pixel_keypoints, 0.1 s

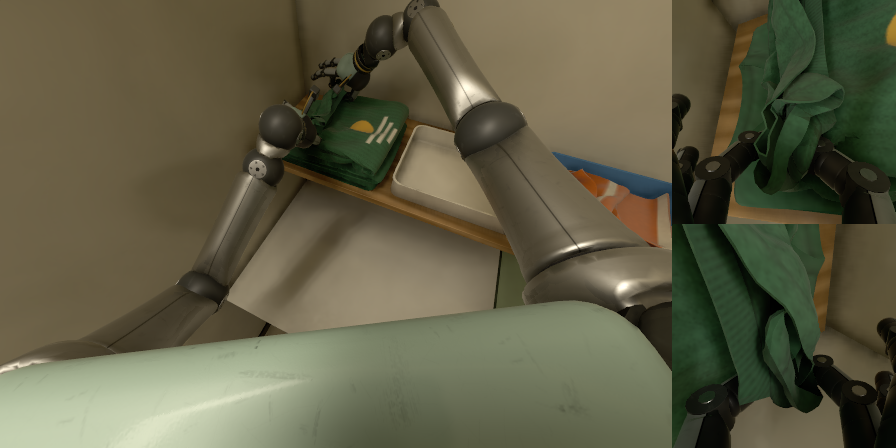R 5 -406 717, -42 -2 91, -72 -60 -34, 1, tips 0 -9 145, 23 77 145, 0 10 146, -23 82 144. L -82 -254 631, 6 -36 93, 81 56 17, 3, tips 0 13 145, 23 -78 145, 0 -8 147, -23 -78 145. Base. Head -6 59. Camera 1652, 0 -51 -86

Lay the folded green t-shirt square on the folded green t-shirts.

R517268507500305505497301510t500533477i500500500m500453463r500500500 L457358510469363508464358511t500465478i500500500m500546462r500499500 B500500500
